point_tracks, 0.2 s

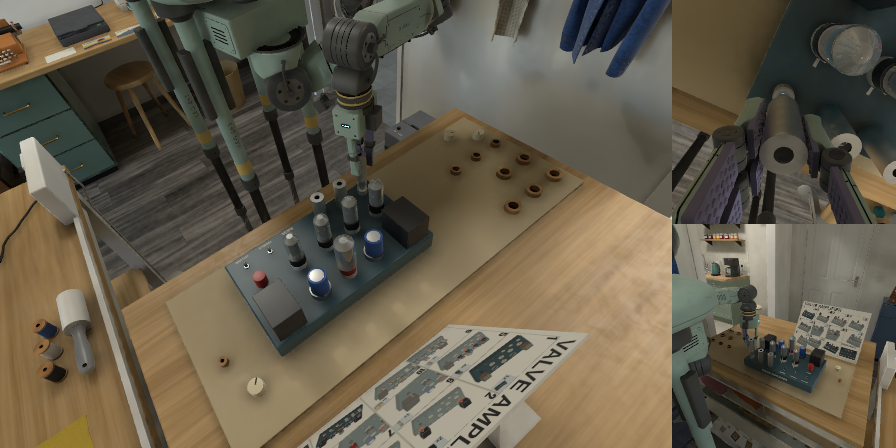R 50 -131 746, 11 62 78, -46 73 -52, 26. Base. Camera 655, -12 -62 -77
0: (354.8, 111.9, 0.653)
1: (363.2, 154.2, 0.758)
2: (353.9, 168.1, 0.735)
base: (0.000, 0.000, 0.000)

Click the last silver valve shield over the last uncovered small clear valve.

0: (355.7, 122.7, 0.672)
1: (362.9, 164.0, 0.775)
2: (355.7, 175.0, 0.756)
